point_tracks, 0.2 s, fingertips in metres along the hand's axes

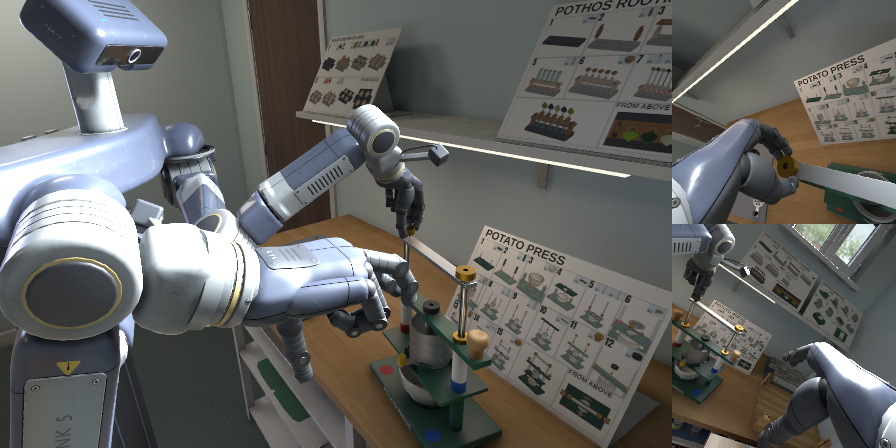R 16 98 392, 40 72 57, 79 -58 19, 96, tips 15 -12 123, 24 105 124, 7 106 126, -10 40 66, -21 39 60. L 142 6 831, 6 93 37, -51 34 -79, 27, tips 15 -25 125, 24 -68 125, 6 -67 125, -10 -41 66, -21 -39 60. Base. Camera 675, -6 -93 -37
0: (293.7, 238.3, 0.324)
1: (302.0, 368.6, 0.381)
2: (399.0, 290.2, 0.403)
3 thumb: (0.015, -0.012, 0.123)
4 index: (0.024, 0.105, 0.124)
5 middle: (0.007, 0.106, 0.126)
6 ring: (-0.010, 0.040, 0.066)
7 little: (-0.021, 0.039, 0.060)
10: (406.9, 167.0, 0.787)
11: (402.1, 230.5, 0.812)
12: (411.1, 222.1, 0.850)
13 thumb: (0.015, -0.025, 0.125)
14 index: (0.024, -0.068, 0.125)
15 middle: (0.006, -0.067, 0.125)
16 ring: (-0.010, -0.041, 0.066)
17 little: (-0.021, -0.039, 0.060)
base: (0.000, 0.000, 0.000)

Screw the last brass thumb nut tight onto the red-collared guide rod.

0: (294.3, 238.2, 0.324)
1: (302.5, 368.6, 0.381)
2: (399.4, 290.2, 0.403)
5 middle: (0.007, 0.107, 0.126)
6 ring: (-0.010, 0.040, 0.065)
7 little: (-0.021, 0.039, 0.059)
10: (407.5, 167.5, 0.788)
11: (402.0, 229.0, 0.822)
12: (411.3, 224.4, 0.842)
13 thumb: (0.016, -0.034, 0.122)
14 index: (0.023, -0.066, 0.124)
15 middle: (0.006, -0.065, 0.124)
16 ring: (-0.010, -0.041, 0.063)
17 little: (-0.021, -0.039, 0.058)
